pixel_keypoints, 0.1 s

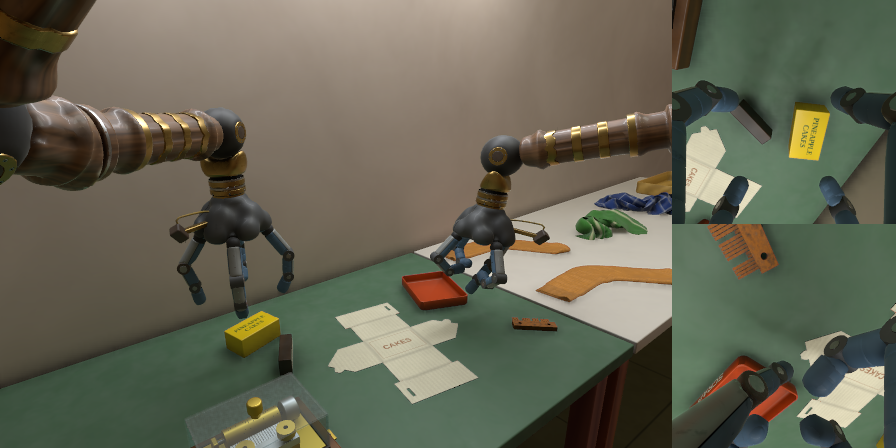R 292 134 903, -14 95 26, -98 -9 -19, 14, tips 0 0 179, 35 0 132, 0 34 132, -34 0 132. L -172 120 765, 6 95 30, -98 12 -18, 128, tips 0 75 179, 73 0 179, 0 -72 179, -72 0 179. Base. Camera 496, -5 -95 -31

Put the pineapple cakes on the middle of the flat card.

R644525504638602506623601505t500500500i500500500m500500501r500500500 L400513534373608539443594529t500496500i491500499m500508498r508500499 B500500500
